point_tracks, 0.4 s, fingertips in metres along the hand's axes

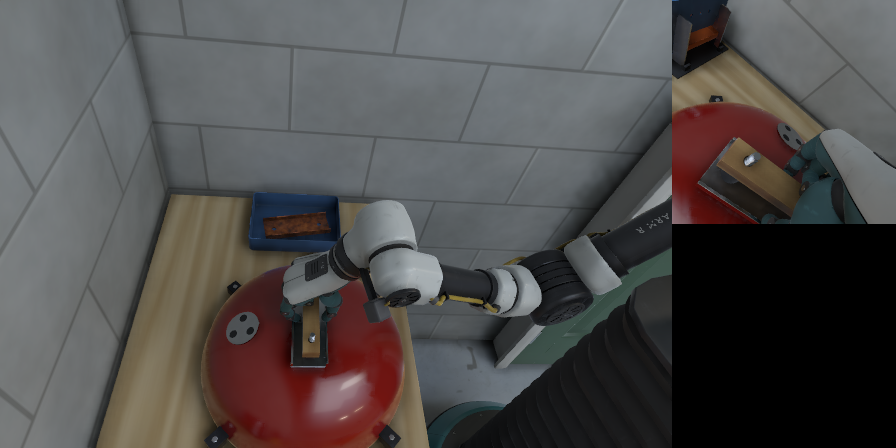R -43 151 716, -2 64 77, -100 3 -5, 22, tips 16 20 124, 16 69 124, 7 45 66, -10 42 59, -22 40 54. Base. Camera 808, 11 -66 -74
0: (306.7, 274.8, 0.623)
1: (321.2, 314.3, 0.717)
2: (295.8, 315.2, 0.714)
3 thumb: (0.016, 0.020, 0.124)
4 index: (0.016, 0.069, 0.124)
5 middle: (0.007, 0.045, 0.066)
6 ring: (-0.010, 0.042, 0.059)
7 little: (-0.022, 0.040, 0.054)
base: (0.000, 0.000, 0.000)

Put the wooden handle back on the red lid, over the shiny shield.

0: (307.5, 268.2, 0.611)
1: (322.9, 309.3, 0.705)
2: (295.4, 310.2, 0.703)
3 thumb: (0.015, 0.020, 0.125)
4 index: (0.015, 0.077, 0.126)
5 middle: (0.006, 0.044, 0.073)
6 ring: (-0.010, 0.040, 0.064)
7 little: (-0.022, 0.039, 0.058)
